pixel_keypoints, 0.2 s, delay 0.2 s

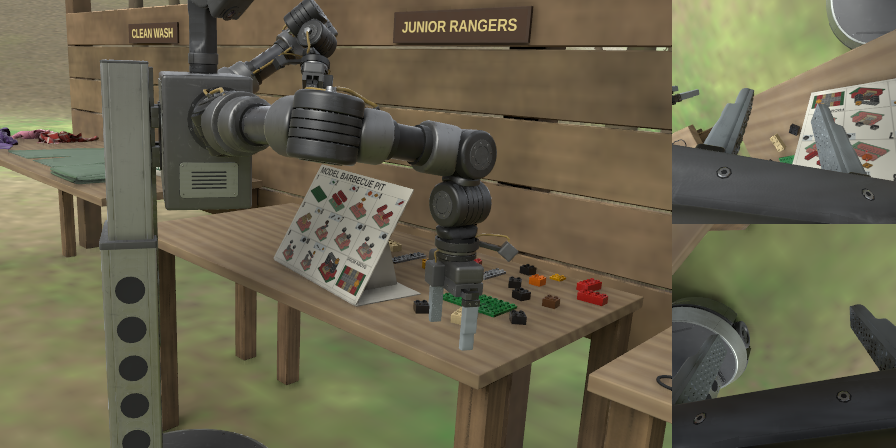R 187 170 1095, -4 97 23, 26 23 -94, 110. L -60 -235 1528, -8 96 -27, -3 27 96, 53. Base. Camera 541, 3 -97 -23

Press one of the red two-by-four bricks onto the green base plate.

R617547500596630500630675500 L476248546480324544492302551 B500500500
